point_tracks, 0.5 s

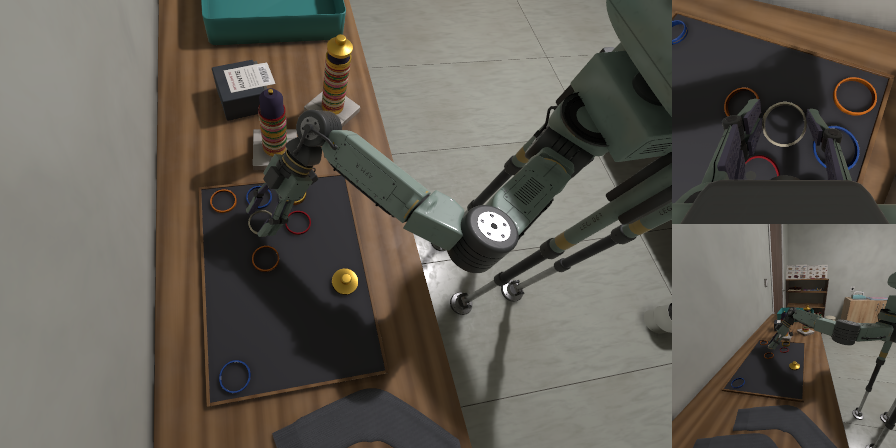R -166 -13 861, -55 70 46, -58 -71 39, 59. Base. Camera 841, 9 -41 -91
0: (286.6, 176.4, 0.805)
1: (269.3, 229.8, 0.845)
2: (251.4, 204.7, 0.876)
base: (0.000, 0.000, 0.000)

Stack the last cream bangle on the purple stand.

0: (295.9, 131.5, 0.735)
1: (266.0, 185.4, 0.780)
2: (255.9, 157.1, 0.813)
